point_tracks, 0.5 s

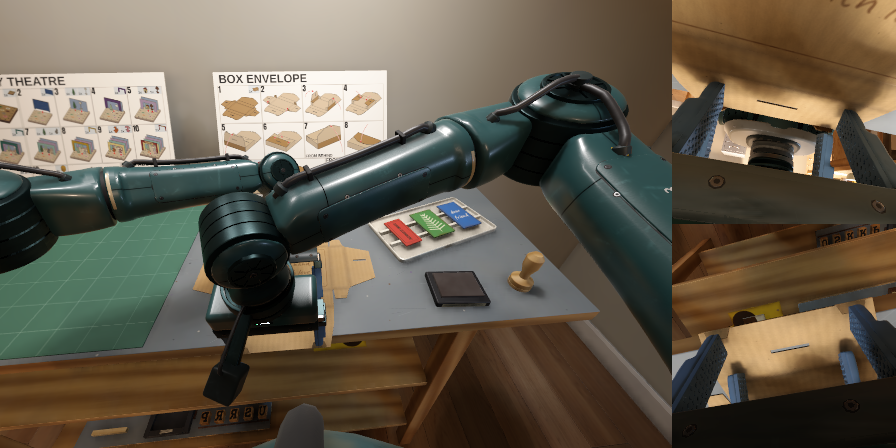R -78 157 365, -2 69 72, -100 5 -8, 98. L -78 132 408, 7 100 -3, 99 -7 9, 90. Base. Head -6 38. Camera 372, 0 -79 -62
0: (262.4, 294.0, 0.279)
1: (320.9, 334.3, 0.370)
2: (234.0, 341.6, 0.361)
10: (278.7, 231.3, 0.412)
11: (319.7, 306.1, 0.412)
12: (247.1, 313.2, 0.403)
base: (0.000, 0.000, 0.000)
head: (-0.105, 0.664)

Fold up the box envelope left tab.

0: (262.6, 287.0, 0.276)
1: (321.0, 329.2, 0.368)
2: (233.4, 336.6, 0.358)
10: (280.0, 237.0, 0.414)
11: (320.9, 311.3, 0.415)
12: (248.6, 318.5, 0.405)
